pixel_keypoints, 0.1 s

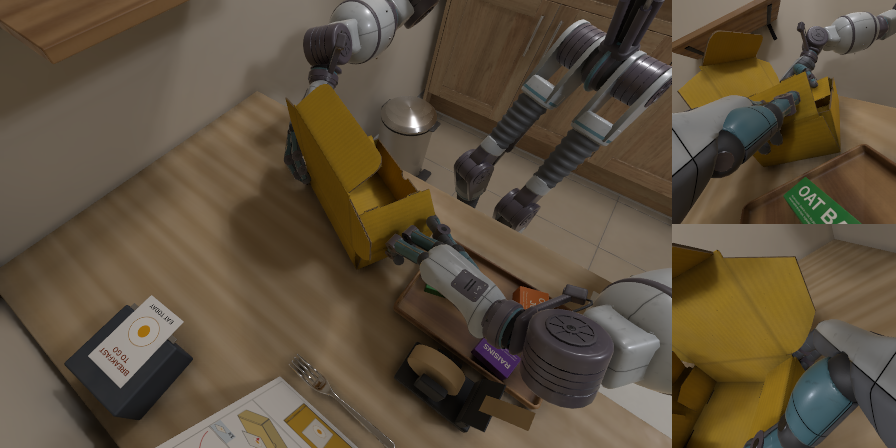R -12 -133 739, 47 88 10, -88 48 -6, 108, tips 36 -7 152, 29 121 155, 6 123 154. L 149 88 615, -23 15 96, 67 74 5, 0, tips 84 -118 99, 33 -101 130, 7 -105 138. Base. Camera 1381, 0 -55 -84

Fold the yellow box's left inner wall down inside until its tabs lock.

R468333509517391511471427509t485505501i500498501m499497500 L614548498581560499573546499t500500500i500500500m500499501 B500500500
